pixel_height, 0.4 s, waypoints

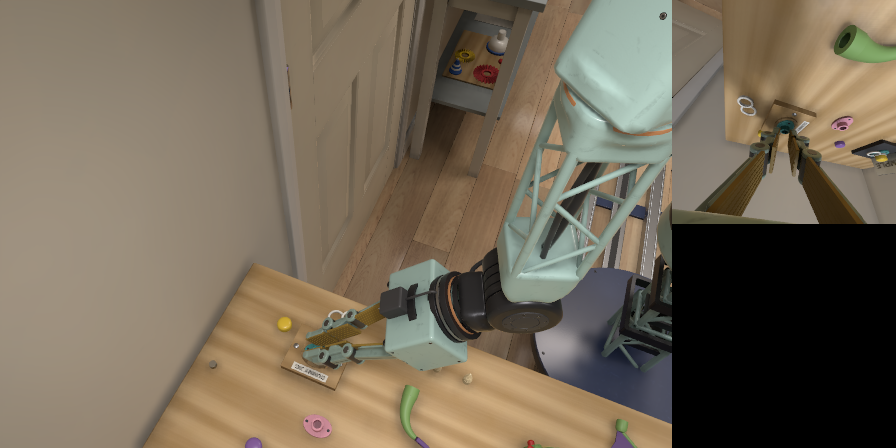R -25 806 324, -72 69 7, -12 -3 -99, 17. Camera 854, 0 82 57, 100 0 0

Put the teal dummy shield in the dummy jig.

R321346046500500500510
